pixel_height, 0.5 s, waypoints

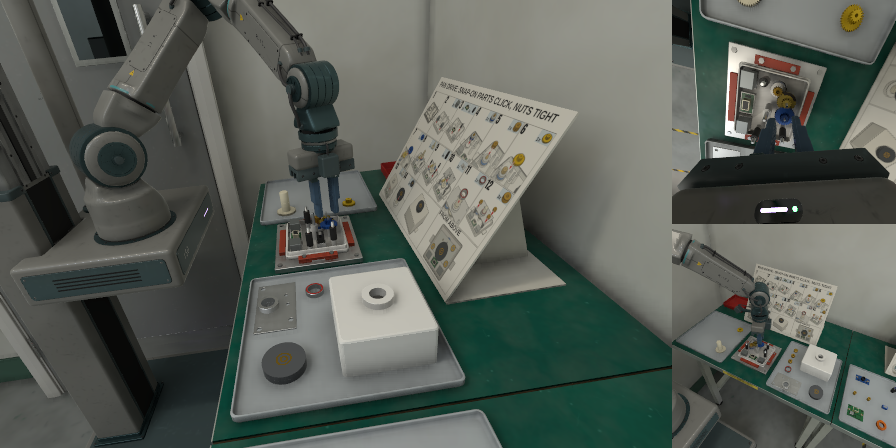R -45 300 637, 0 100 -1, 90 0 43, 22. Base. Camera 376, -4 47 88, 100 9 0

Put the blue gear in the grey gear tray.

R327216056500500500500 B500500500
